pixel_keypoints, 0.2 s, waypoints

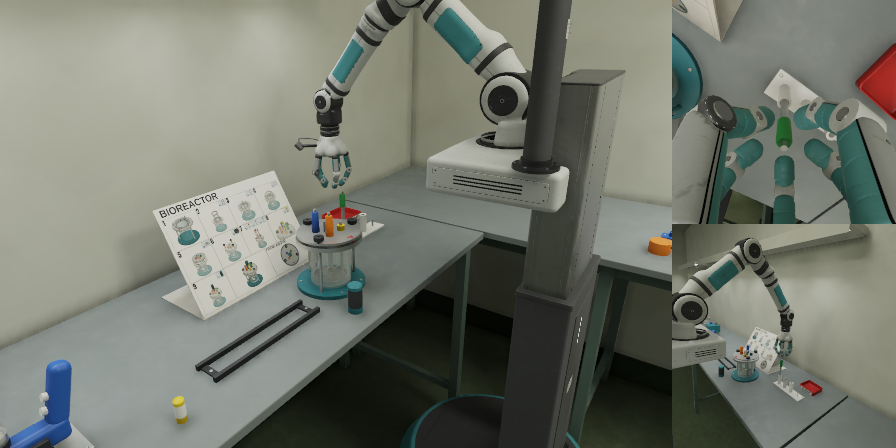R -12 -134 1523, 4 92 38, 83 -24 50, 36, tips 0 -26 147, 25 -8 147, 15 21 146, -15 21 147, -25 -8 146. Base. Camera 673, -4 -92 -38

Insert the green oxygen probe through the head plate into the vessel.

R499385502495442503507438500t500504499i495501498m497496499r503495498l504502499 B500500500
